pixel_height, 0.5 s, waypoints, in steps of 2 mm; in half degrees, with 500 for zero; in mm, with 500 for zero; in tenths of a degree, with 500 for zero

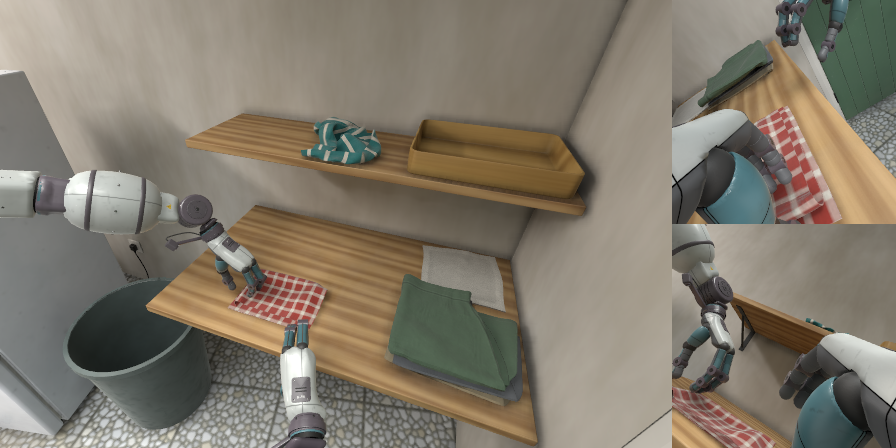R -73 639 422, -8 57 82, -4 -83 56, 69, tips 21 13 153, 30 102 155, 6 103 154. L -257 674 643, 1 100 -1, -96 1 29, 41, tips 21 -27 153, 30 -89 154, 6 -89 154. Base. Camera 1504, 1 57 82, 100 -2 0

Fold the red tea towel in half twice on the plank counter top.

R296349432500500500499t500500500i500500500m500501500 L240286415501500501501t500500500m500500501 B500500500
